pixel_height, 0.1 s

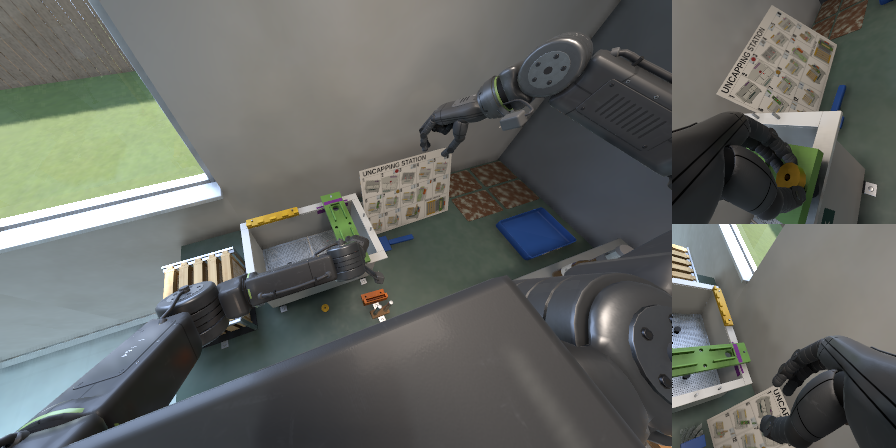R 215 319 397, 0 100 0, -81 0 58, 27, tips 12 19 104, 20 59 105, 5 59 105, -8 34 56, -18 33 50. L 66 607 271, 0 100 0, -36 0 -93, 19, tips 13 -24 104, 20 -54 105, 5 -56 105, -8 -34 53, -18 -33 48. Base. Head -19 57. Camera 865, 0 84 54, 100 0 0

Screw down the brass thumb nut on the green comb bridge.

R435147547500500500500t500500500i500499500m500500500r500500500l500500500 L358257259500506500485t504468485i497514494m500517492r500500499l501499498 B500500500 E500500
